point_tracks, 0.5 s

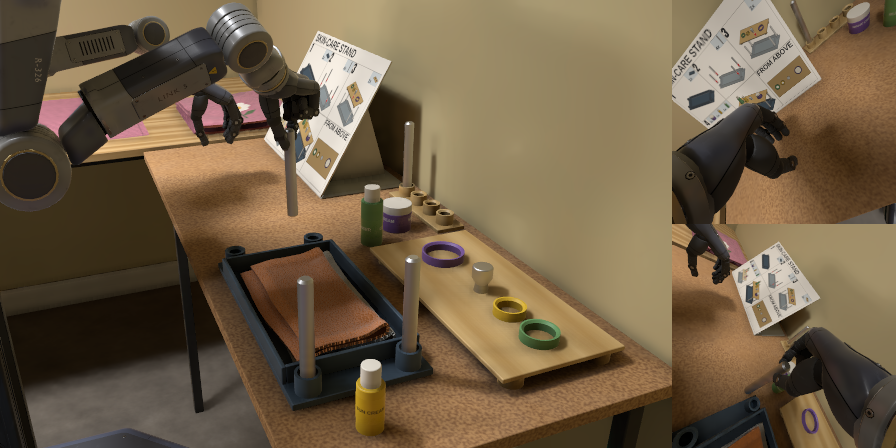R -75 -137 1074, 10 81 58, 36 -58 73, 5, tips 15 33 125, 15 61 125, 7 45 62, -10 42 56, -22 42 51. L -241 -175 1380, 0 91 41, -93 15 -32, 34, tips 15 -22 125, 21 -71 125, 4 -72 125, -13 -72 122, -28 -74 109. Base. Camera 521, -1 -91 -41
0: (275.9, 64.6, 1.004)
1: (284.4, 139.9, 1.065)
2: (290.7, 132.3, 1.083)
3: (0.015, 0.033, 0.125)
4: (0.015, 0.061, 0.125)
5: (0.007, 0.045, 0.062)
6: (-0.010, 0.042, 0.056)
7: (-0.022, 0.042, 0.051)
10: (211.7, 77.8, 1.331)
11: (203.0, 138.4, 1.371)
12: (229.5, 135.5, 1.389)
13: (0.015, -0.022, 0.125)
14: (0.021, -0.071, 0.125)
15: (0.004, -0.072, 0.125)
16: (-0.013, -0.072, 0.122)
17: (-0.028, -0.074, 0.109)
base: (0.000, 0.000, 0.000)

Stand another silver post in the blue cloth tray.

0: (220.7, 77.6, 0.946)
1: (230.7, 155.8, 1.009)
2: (234.4, 149.1, 1.025)
3: (0.017, 0.049, 0.119)
4: (0.018, 0.046, 0.121)
5: (0.007, 0.044, 0.063)
6: (-0.011, 0.042, 0.056)
10: (211.7, 77.8, 1.331)
11: (203.0, 138.3, 1.371)
12: (229.4, 135.4, 1.389)
14: (0.021, -0.071, 0.126)
15: (0.004, -0.072, 0.126)
